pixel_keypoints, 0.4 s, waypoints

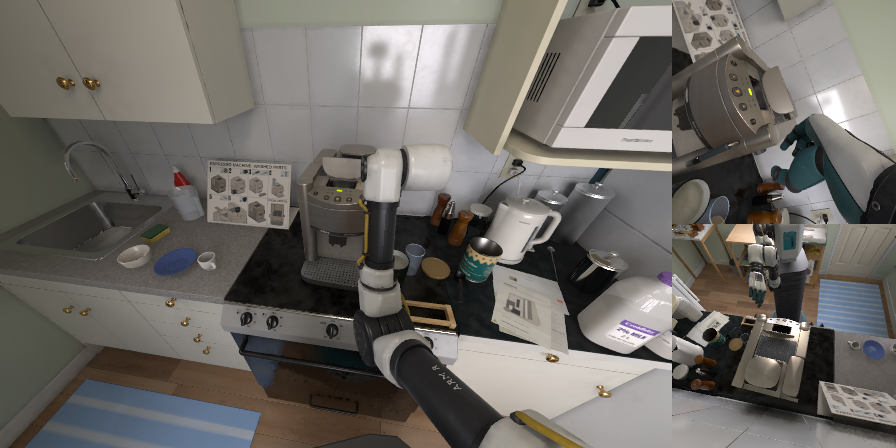R 141 -87 581, 30 39 87, -42 -77 48, 15, tips 15 26 124, 15 68 125, 6 44 74, -10 40 66, -22 39 60. Base. Camera 1574, 0 -80 -60

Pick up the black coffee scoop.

R569438512573491499570470505t500499500i500500500m500500500r500500499l500500500 B500500500
